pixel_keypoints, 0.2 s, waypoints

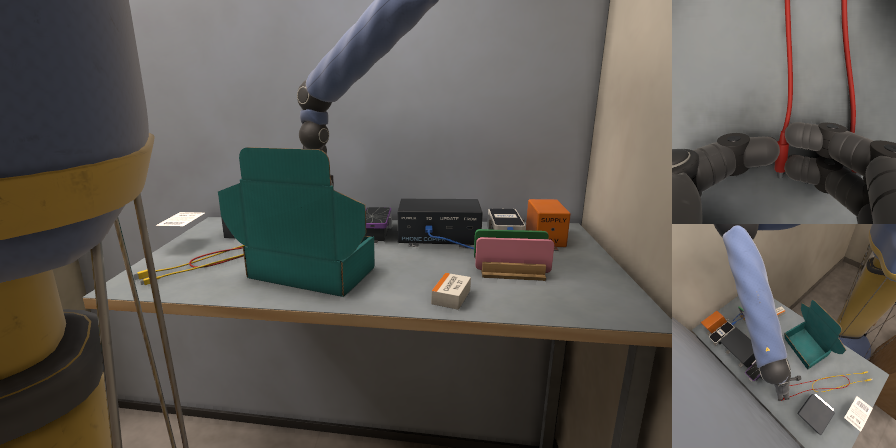R -45 23 1222, 4 95 30, -57 -23 79, 4, tips 0 -16 159, 15 10 161, -15 12 160. Base. Camera 400, -5 -95 -31

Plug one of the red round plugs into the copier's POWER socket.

R480448500484513503481511497t500506497i500495497m500496497
